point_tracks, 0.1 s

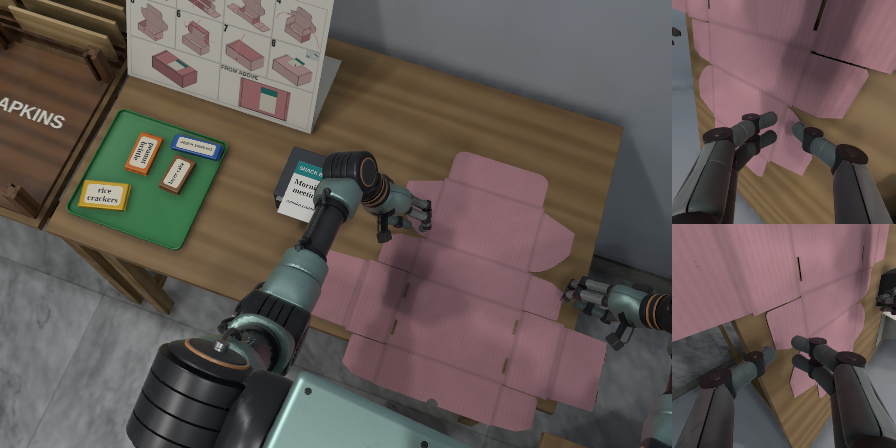R 441 139 1269, -53 -3 85, -66 -61 -43, 17, tips 0 -18 146, 12 16 146, -12 16 146. L 148 -3 1310, 53 35 77, -84 13 52, 16, tips 0 18 146, 12 -15 146, -12 -15 146. Base. Camera 1279, 0 -36 -93
0: (633.8, 307.3, 1.168)
1: (580.2, 304.4, 1.278)
2: (570.0, 293.0, 1.261)
3: (0.000, -0.018, 0.146)
4: (0.012, 0.016, 0.146)
5: (-0.012, 0.016, 0.146)
10: (382.7, 197.6, 1.217)
11: (404.5, 222.6, 1.319)
12: (421.5, 220.2, 1.301)
13: (0.000, 0.018, 0.146)
14: (0.012, -0.015, 0.146)
15: (-0.012, -0.015, 0.146)
base: (0.000, 0.000, 0.000)

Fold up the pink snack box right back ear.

0: (635.1, 307.1, 1.170)
1: (580.6, 303.8, 1.279)
2: (570.6, 292.7, 1.262)
3: (0.000, -0.017, 0.145)
4: (0.012, 0.016, 0.147)
5: (-0.012, 0.016, 0.147)
10: (389.7, 214.4, 1.213)
11: (416.5, 242.8, 1.305)
12: (428.1, 241.6, 1.291)
13: (0.000, 0.012, 0.145)
14: (0.012, -0.011, 0.146)
15: (-0.012, -0.011, 0.146)
